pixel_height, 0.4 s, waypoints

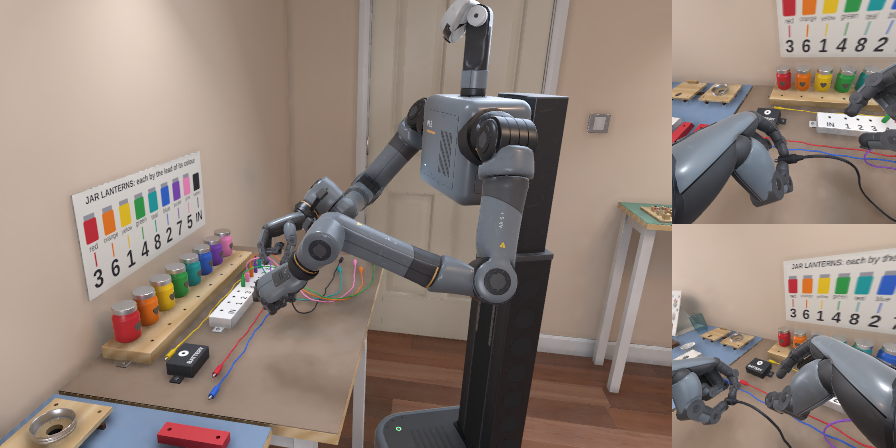R -142 435 1041, -6 76 -65, -100 -6 3, 13, tips 24 25 124, 25 66 124, 6 44 75, -13 40 66. L -125 495 939, 0 86 50, 94 -17 28, 0, tips 16 -35 107, 25 -56 109, 6 -45 63, -14 -43 56. Base. Camera 617, 0 31 95, 100 -1 0

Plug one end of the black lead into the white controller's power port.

R280273155491499501499t500500500i500500500m500500500r500500500 L277292125526491497500t502493497i499507496m500500500r500500500 B500500500
